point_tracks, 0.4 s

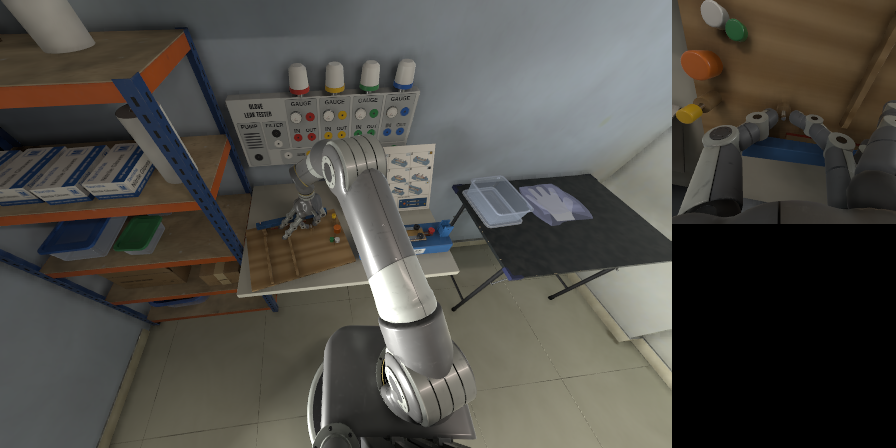R -112 -2 1009, -1 61 79, -90 34 -26, 14, tips 0 -20 176, 30 125 157, 0 18 178, -30 122 159. Base. Camera 1683, 0 -61 -79
0: (307.0, 204.2, 0.914)
1: (313.1, 221.2, 1.014)
2: (305.8, 223.9, 1.005)
3: (0.000, -0.020, 0.176)
4: (0.030, 0.125, 0.157)
5: (0.000, 0.018, 0.178)
6: (-0.030, 0.122, 0.159)
base: (0.000, 0.000, 0.000)

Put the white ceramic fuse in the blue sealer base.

0: (307.0, 204.2, 0.914)
1: (311.7, 221.7, 1.012)
2: (307.2, 223.3, 1.006)
3: (0.000, -0.013, 0.176)
4: (0.030, 0.126, 0.157)
5: (0.000, 0.010, 0.178)
6: (-0.030, 0.125, 0.156)
